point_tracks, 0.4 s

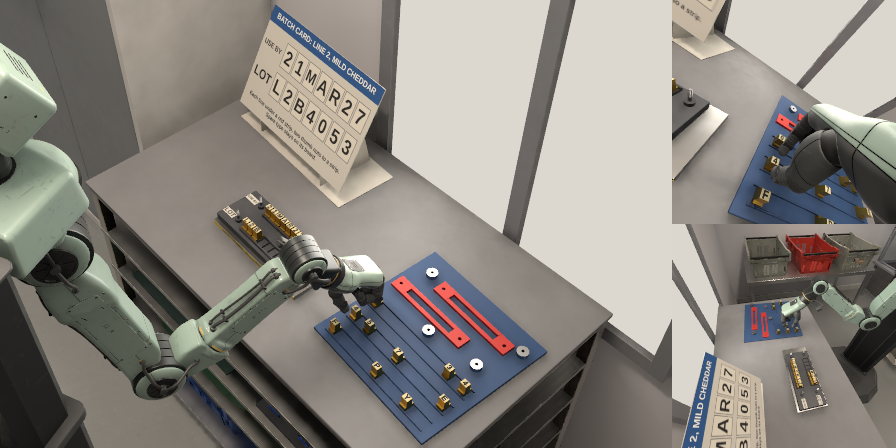R 36 158 1764, 0 68 73, 84 -39 36, 10, tips 20 36 149, 21 77 151, 8 52 89, -13 49 79. Camera 2249, 0 -68 -73
0: (353.4, 262.5, 1.676)
1: (346.5, 303.6, 1.758)
2: (358.6, 297.4, 1.769)
3: (0.020, 0.036, 0.149)
4: (0.021, 0.077, 0.151)
5: (0.008, 0.052, 0.089)
6: (-0.013, 0.049, 0.079)

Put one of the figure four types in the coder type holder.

0: (353.1, 263.1, 1.678)
1: (346.4, 304.1, 1.760)
2: (358.6, 297.9, 1.771)
